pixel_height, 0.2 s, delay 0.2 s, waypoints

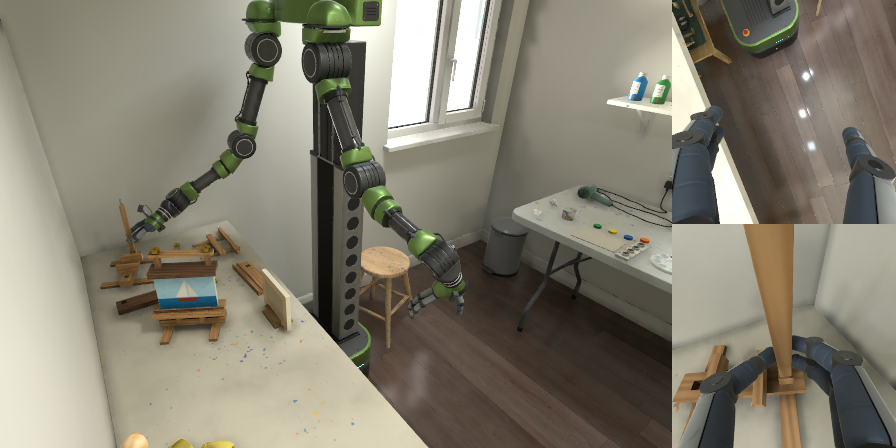R -808 833 1424, -84 52 -16, -20 -3 98, 10, tips 0 -15 144, 12 13 146, -12 13 146. L 300 783 936, -16 95 26, 98 13 12, 126, tips 0 75 145, 12 -74 147, -12 -74 147. Base. Camera 955, 1 47 88, 100 -1 0

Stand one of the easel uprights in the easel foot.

R130237119500500499498t500499500i500501500m500501500 L434310172
